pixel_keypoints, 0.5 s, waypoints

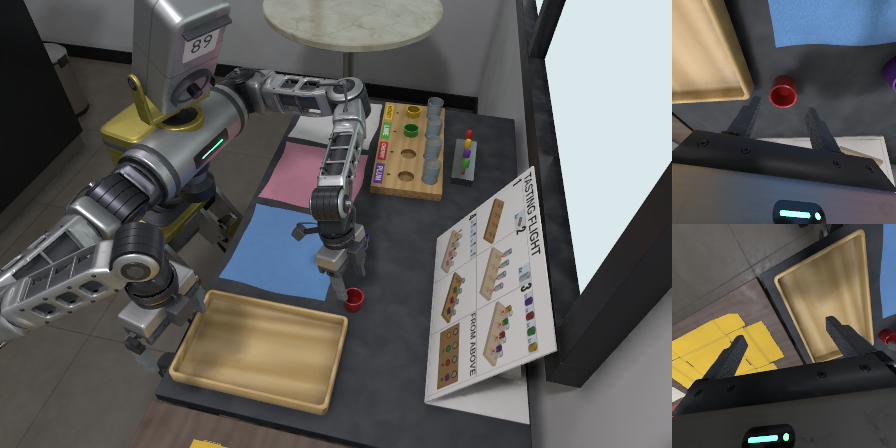R -257 178 763, -1 68 73, 43 -66 62, 110. L 32 122 995, 21 76 61, 53 -61 58, 62. Base. Camera 1665, 1 -68 -73

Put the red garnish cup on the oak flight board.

L505546527525586525506626527 B500500500
